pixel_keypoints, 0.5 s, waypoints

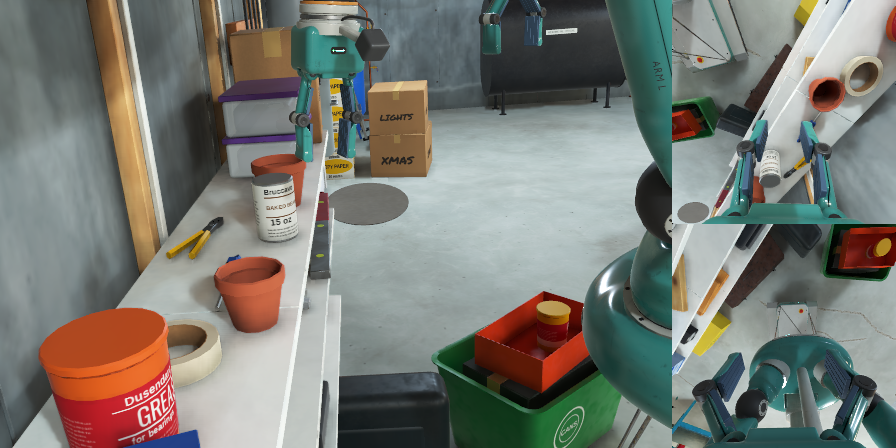R 261 -257 940, 7 94 34, 73 -28 62, 96. L -12 -91 741, -3 95 32, -89 13 -44, 42. Camera 1257, -7 -94 -34

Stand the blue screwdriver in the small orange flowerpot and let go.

R676124500 L375401583358540599406539562
